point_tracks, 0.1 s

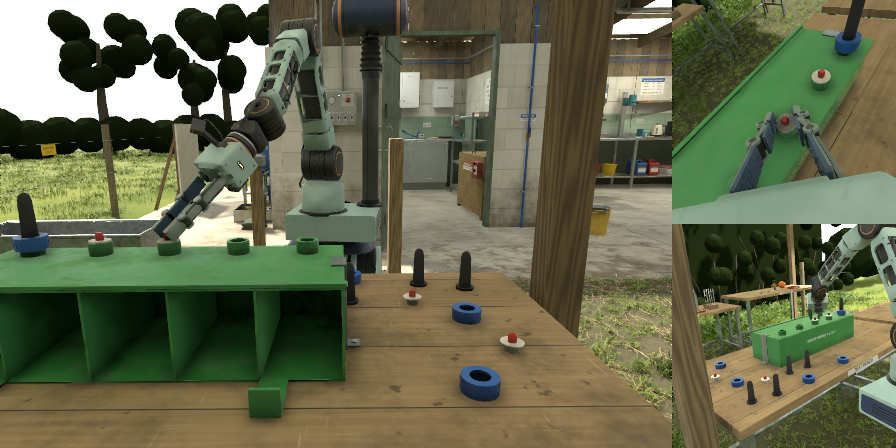R -283 3 760, -51 75 -41, -73 -13 67, 30. Base. Camera 350, -1 -98 -21
0: (213.9, 175.4, 0.810)
1: (177.5, 226.9, 0.743)
2: (163.3, 222.9, 0.777)
base: (0.000, 0.000, 0.000)

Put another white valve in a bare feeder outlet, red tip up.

0: (213.5, 174.5, 0.809)
1: (177.2, 226.0, 0.743)
2: (163.0, 222.2, 0.776)
